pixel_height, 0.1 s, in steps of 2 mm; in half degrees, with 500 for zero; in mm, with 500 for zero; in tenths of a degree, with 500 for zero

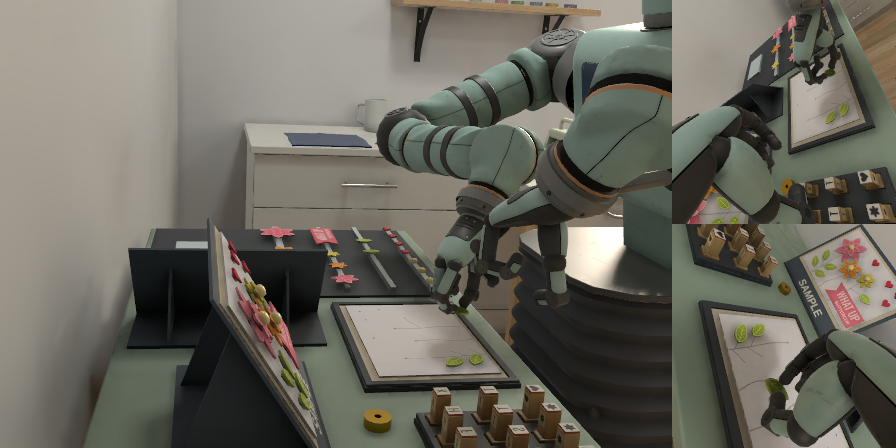R 159 313 794, 1 100 0, -71 1 -71, 4, tips 14 27 90, 15 50 92, 5 36 59. L 169 218 594, 0 100 0, 61 0 -79, 25, tips 13 -13 91, 13 -65 92, 6 -36 63. Base. Camera 1152, 1 26 97, 100 -5 0

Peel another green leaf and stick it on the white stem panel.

R466332414500510501497t500502499i500498499m500501500 L513296467500500500501t500500500i500500500m500500500 B500500500
